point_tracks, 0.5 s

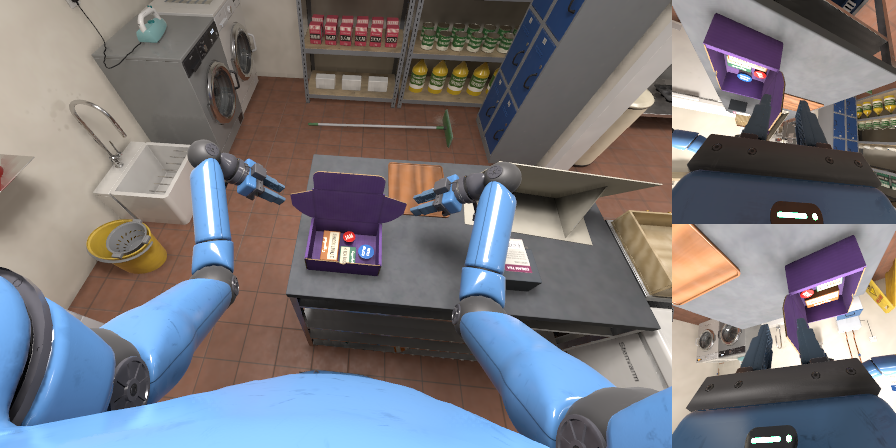R 234 -54 801, -63 22 74, -34 78 -52, 36. L -166 -88 822, 66 33 67, -14 -83 55, 36. Base. Camera 837, 0 -55 -83
0: (457.2, 191.5, 0.711)
1: (418.8, 196.8, 0.815)
2: (415.0, 211.6, 0.786)
10: (242.0, 174.4, 0.742)
11: (277.9, 185.7, 0.838)
12: (278.5, 200.4, 0.807)
base: (0.000, 0.000, 0.000)

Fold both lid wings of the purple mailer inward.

0: (456.7, 191.3, 0.714)
1: (418.5, 196.6, 0.818)
2: (414.7, 211.4, 0.789)
10: (242.4, 174.1, 0.745)
11: (278.2, 185.4, 0.841)
12: (278.7, 200.1, 0.810)
